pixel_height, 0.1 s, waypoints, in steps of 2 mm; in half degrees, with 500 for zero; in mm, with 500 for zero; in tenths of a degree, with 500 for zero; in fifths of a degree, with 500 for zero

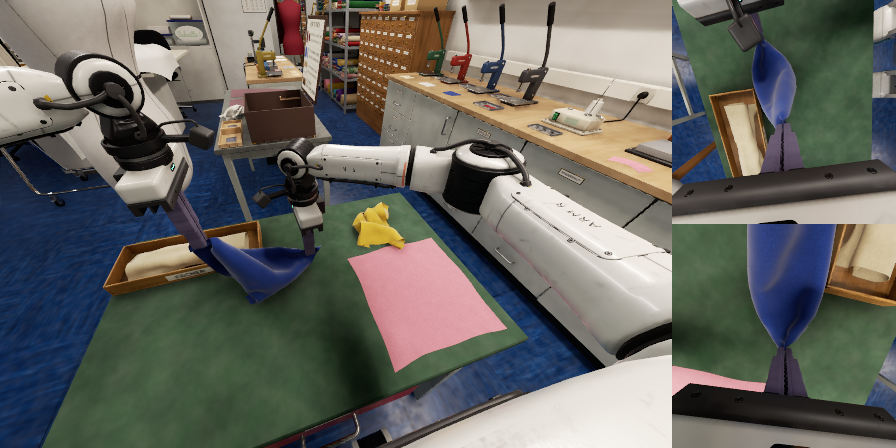R -71 456 390, 1 100 0, -36 0 93, 2. L -266 317 294, 0 100 0, 29 0 -96, 2. Base. Head -17 43. Camera 1298, 0 68 73, 100 0 0

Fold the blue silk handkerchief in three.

R314235451500495501498 L187240500500500500498 B500500500 E498502
